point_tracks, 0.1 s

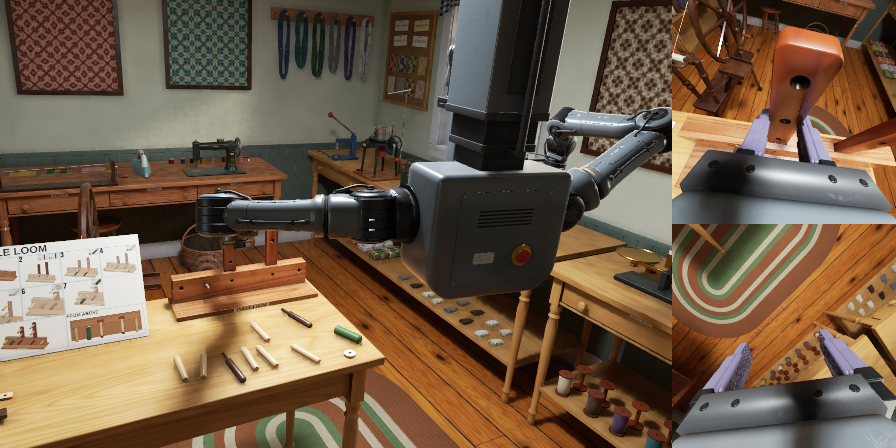R 667 -65 1702, -16 89 43, 10 -42 90, 94. L -346 62 1703, -41 28 87, 89 -10 45, 39. Base. Camera 836, 6 -94 -33
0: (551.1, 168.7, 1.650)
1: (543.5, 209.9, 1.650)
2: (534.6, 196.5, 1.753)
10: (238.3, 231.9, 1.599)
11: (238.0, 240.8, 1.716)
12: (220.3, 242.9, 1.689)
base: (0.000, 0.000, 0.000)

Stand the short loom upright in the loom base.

0: (551.1, 168.6, 1.651)
1: (543.5, 209.8, 1.650)
2: (534.6, 196.5, 1.753)
10: (238.6, 233.0, 1.600)
11: (232.4, 242.4, 1.709)
12: (226.5, 243.1, 1.700)
